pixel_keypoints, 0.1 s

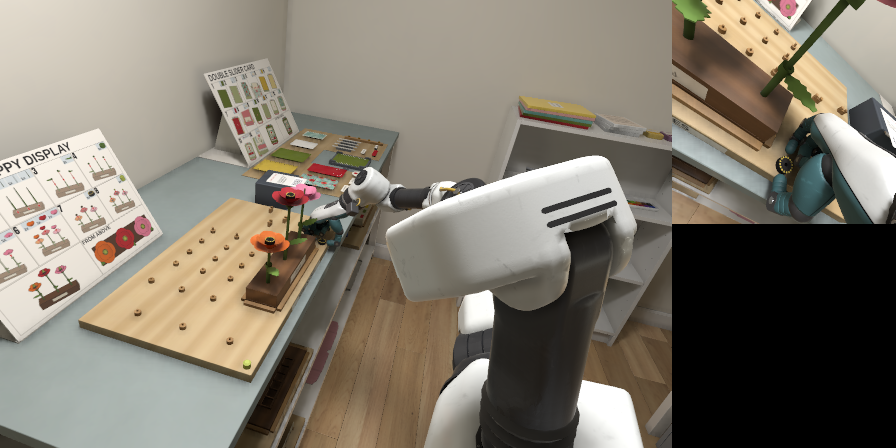R -40 55 1127, -11 87 49, -96 -23 18, 16, tips 17 25 107, 17 68 107, 6 44 74, -10 40 66, -21 39 60. Base. Camera 618, 11 -87 -49

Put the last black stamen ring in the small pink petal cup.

R489471500490531501479527500t500505499i500495500m500500500r500500500l500500500 B500500500
